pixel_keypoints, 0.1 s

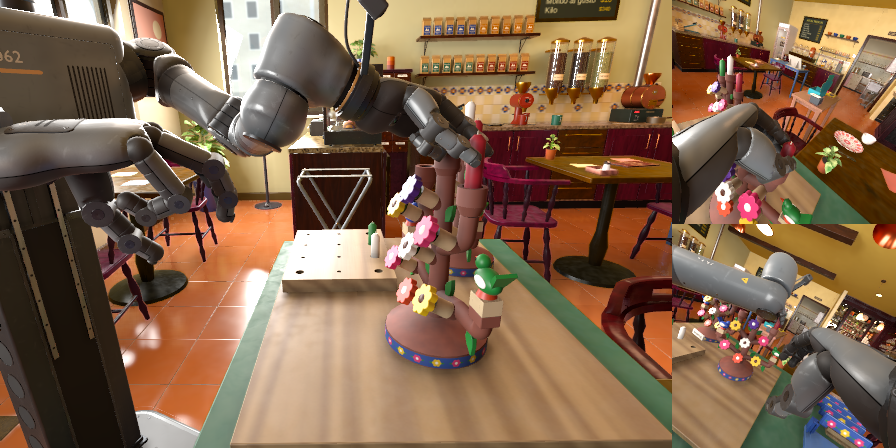R -135 1 332, 47 70 54, 84 -53 -3, 60, tips 17 9 123, 27 85 125, 6 85 125, -13 40 67. L 157 -82 428, 69 70 -20, -54 31 -78, 11, tips 17 -31 123, 25 -58 125, 6 -59 124, -14 -43 56. Base. Camera 369, -2 -95 -31

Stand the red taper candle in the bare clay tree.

R235325500314533500384466500t500500500i500500500m500500500r500500500 L560295500631397495639389503t500501500i500499500m500499500r500500500 B500500500
